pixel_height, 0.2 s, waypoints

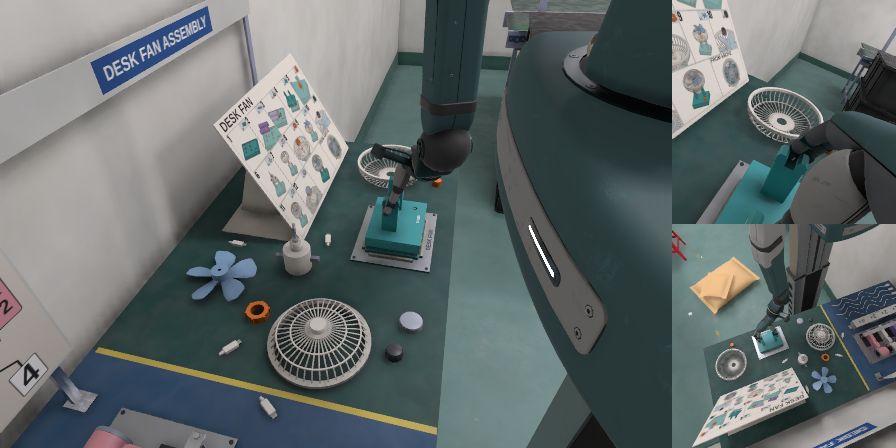R 97 496 699, -35 93 13, 30 -2 96, 81, tips 16 -2 125, 21 94 126, 4 95 126. Base. Camera 608, -2 63 78, 100 4 0

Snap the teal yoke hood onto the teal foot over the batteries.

R392197104500500500485t501522501i499483501m500490500 B500500500
